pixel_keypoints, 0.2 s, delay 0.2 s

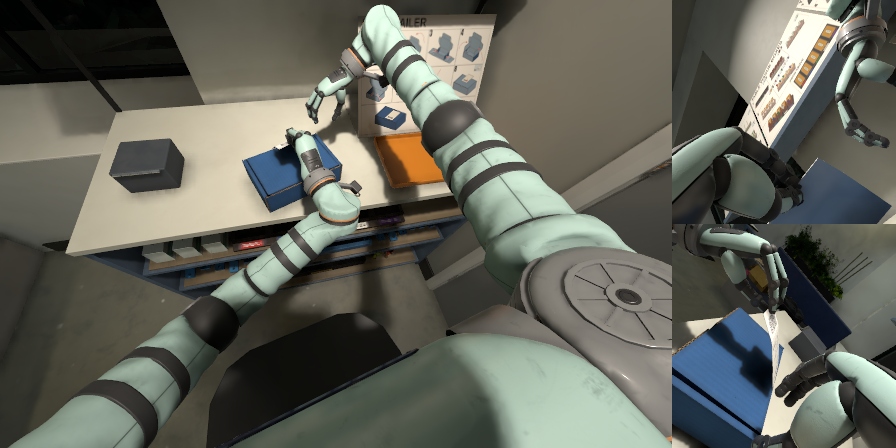R -28 -275 582, -20 53 83, -90 24 -37, 40, tips 13 13 104, 18 65 105, 3 66 105. L -92 -181 500, -52 -46 72, 18 77 61, 0, tips 13 -35 104, 18 -44 105, 4 -43 104. Base. Camera 507, 6 -49 -87

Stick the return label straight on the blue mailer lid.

R497264500500339502477341497t500500500i500500500m500500500 L483397500459385503456368495t501490497i499508496m500504498 B500500500
